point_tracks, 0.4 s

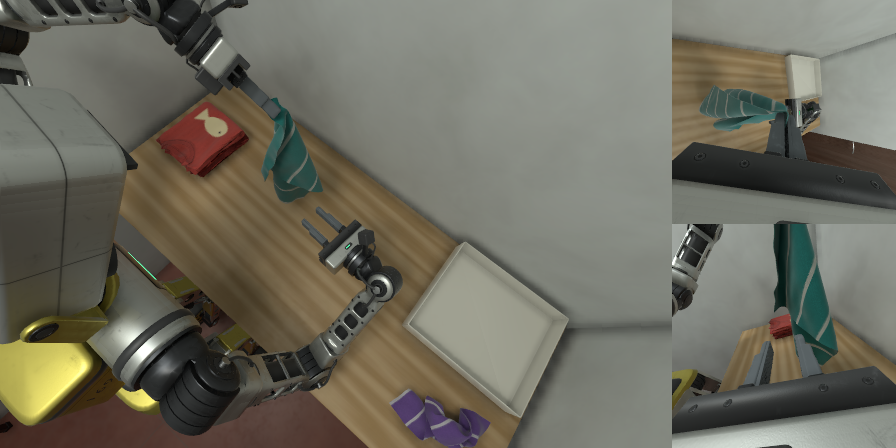R -49 -12 674, -71 -64 31, 71 -64 30, 32. L -110 -195 511, 62 49 61, 38 49 -78, 2. Base. Camera 1653, 8 -34 -94
0: (351.8, 253.5, 0.637)
1: (304.3, 225.1, 0.666)
2: (321.2, 210.3, 0.682)
10: (207.8, 48.0, 0.438)
11: (271.6, 109.0, 0.503)
12: (268.8, 106.5, 0.520)
base: (0.000, 0.000, 0.000)

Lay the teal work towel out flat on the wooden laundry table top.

0: (328.4, 244.7, 0.635)
1: (285.0, 212.6, 0.666)
2: (302.0, 200.4, 0.680)
10: (207.6, 48.0, 0.438)
11: (271.6, 109.0, 0.502)
12: (268.6, 106.4, 0.520)
